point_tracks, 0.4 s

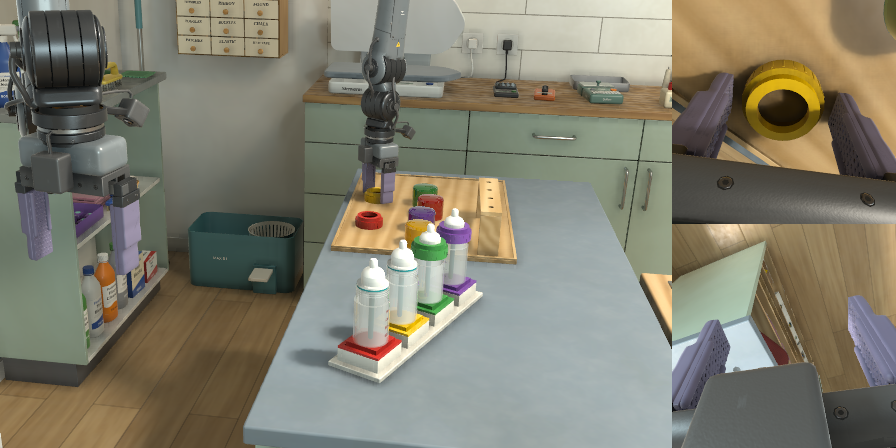R -262 29 842, -2 94 35, -95 -13 29, 94. L 96 -72 1875, -1 94 35, 45 32 -84, 74. Base. Camera 605, 2 -94 -35
0: (71.3, 138.2, 0.800)
1: (130.0, 259.1, 0.825)
2: (35.5, 243.6, 0.858)
10: (378.3, 140.9, 1.833)
11: (386.8, 197.5, 1.836)
12: (366.8, 185.9, 1.915)
base: (0.000, 0.000, 0.000)

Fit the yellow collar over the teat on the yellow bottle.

0: (71.2, 138.0, 0.800)
1: (129.9, 258.9, 0.825)
2: (35.3, 243.4, 0.858)
10: (378.3, 141.0, 1.833)
11: (383.7, 195.8, 1.848)
12: (369.7, 187.6, 1.903)
